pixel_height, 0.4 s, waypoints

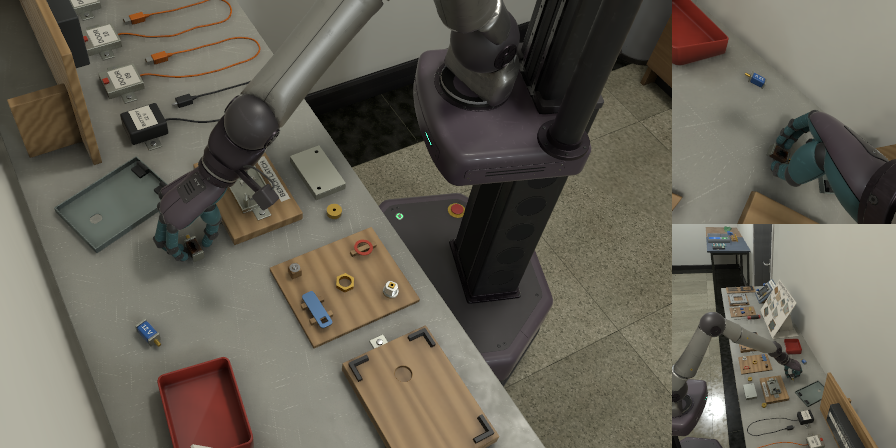R -164 993 685, 0 100 1, -88 0 -48, 27, tips 15 26 124, 24 67 125, 6 68 125, -10 40 63, -22 39 56. Base. Camera 1013, 4 80 59, 100 -6 0

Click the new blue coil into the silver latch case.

R176252061499491500508t500496500i500504500m500504500r500500502l501500502
